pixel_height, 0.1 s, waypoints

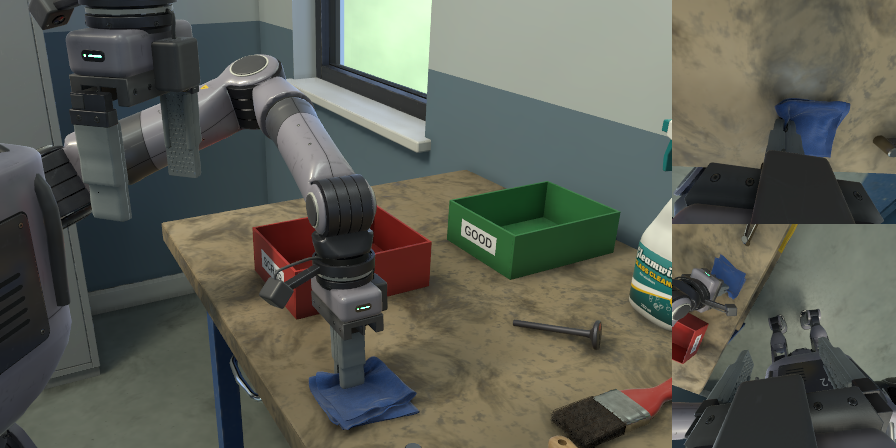R -152 180 512, 0 100 0, -32 0 -95, 94. L 14 470 652, 4 100 -6, 39 -7 -92, 5. Camera 485, 0 39 92, 100 0 0

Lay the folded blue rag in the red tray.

R150181305500500500500 L348365025501500501495
